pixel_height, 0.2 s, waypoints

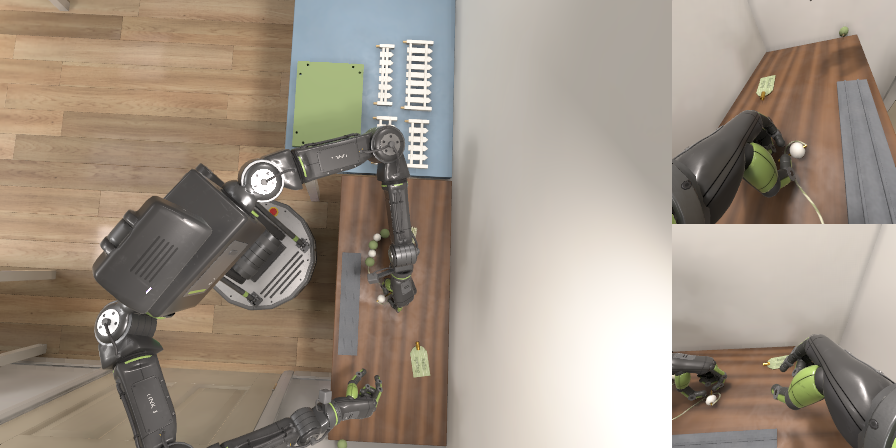R 93 1097 -291, 34 76 55, 92 -13 -38, 12, tips 15 28 124, 15 66 126, 6 43 74, -10 41 66, -21 39 59. L 161 1247 -89, -29 95 -14, -48 -1 88, 5, tips 18 -33 107, 18 -61 108, 6 -43 74, -10 -40 66, -22 -40 59. Base. Camera 1263, 0 99 11, 100 0 0

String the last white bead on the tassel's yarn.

R369376165500500500501t500500500i500500500m500500500l500501499 L386295012500500499499t500500500i500500500m500500500r500500500l500500500 B500500500
